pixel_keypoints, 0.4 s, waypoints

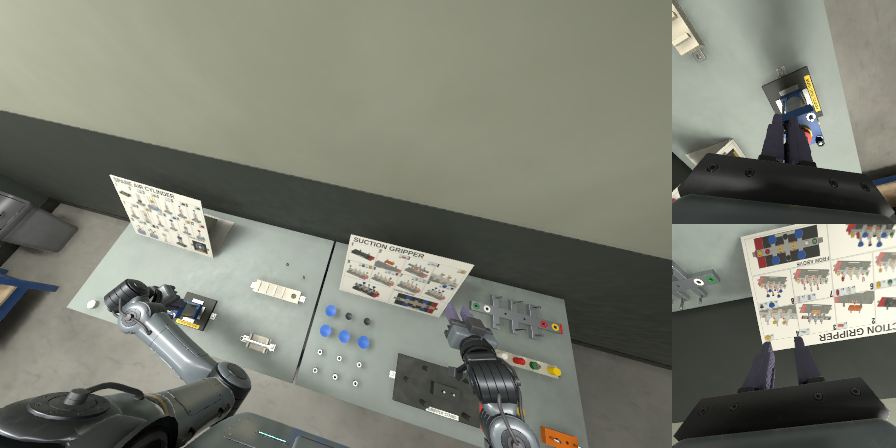R 342 246 634, 18 -30 94, -97 -23 12, 30. L -548 279 778, 0 43 90, -76 59 -28, 9. Base. Head 15 64. Camera 992, 0 -44 -90

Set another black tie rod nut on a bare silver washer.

R635679500 L316613499339621502344617496 B500500500 E500500
